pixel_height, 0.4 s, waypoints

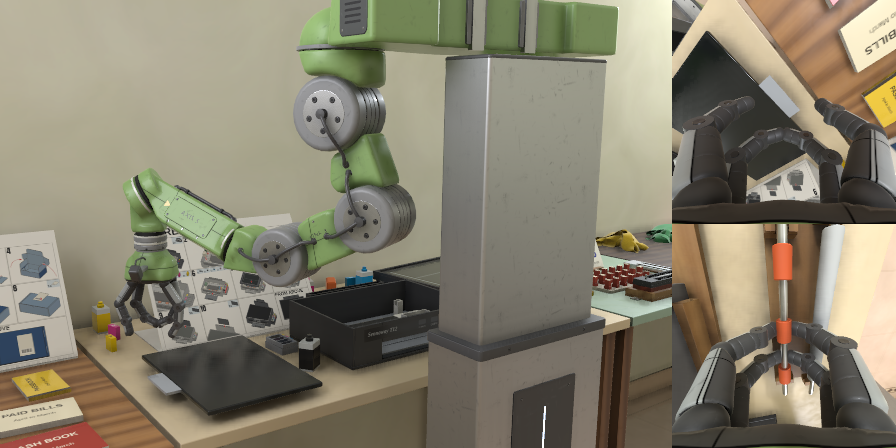R 517 538 1804, 8 99 -12, 53 -15 -83, 8, tips 18 -12 145, 18 12 145, -18 8 143, -18 -8 143. L -340 423 1302, 0 100 0, -99 0 13, 66, tips 18 41 146, 18 -41 146, -18 -5 139, -18 5 139. Base. Camera 567, 0 17 99, 100 0 0

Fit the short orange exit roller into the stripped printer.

R535297060499500500492t500520490i500473486m500478488r500522488 L154326144500500500501t500500500i500500500m500520487r500480487 B500500500
